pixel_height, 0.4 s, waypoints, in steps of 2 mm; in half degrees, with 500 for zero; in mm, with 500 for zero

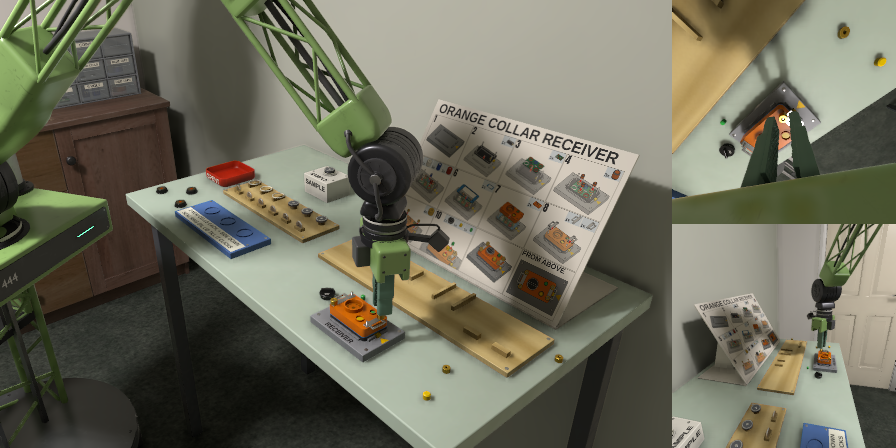R 65 537 745, 0 100 0, 19 0 -98, 16. Camera 1410, -1 46 89, 100 1 0

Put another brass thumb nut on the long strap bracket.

R394309443500435500508
